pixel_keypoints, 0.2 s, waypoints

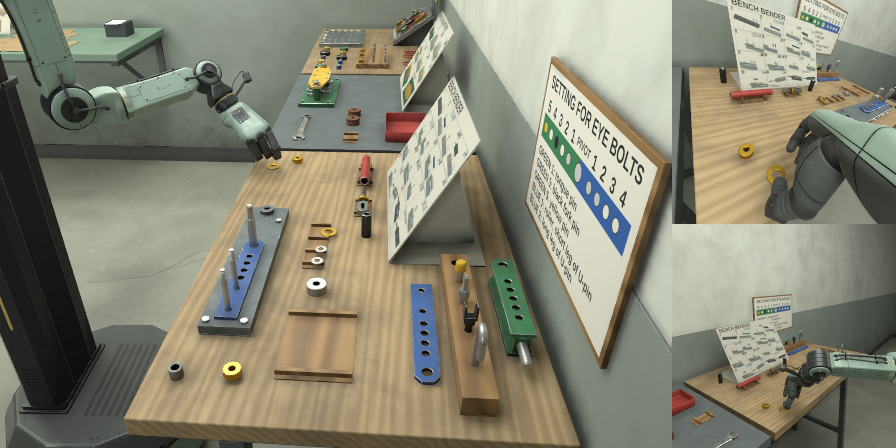R -178 -185 1492, 32 69 65, 57 40 -71, 28, tips 22 24 129, 22 89 130, 8 52 90, -13 49 80. Base. Camera 626, -1 -86 -50

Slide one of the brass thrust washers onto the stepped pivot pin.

R416345500429394502439403498t499500500i500500500m500500500r500499500 B500500500
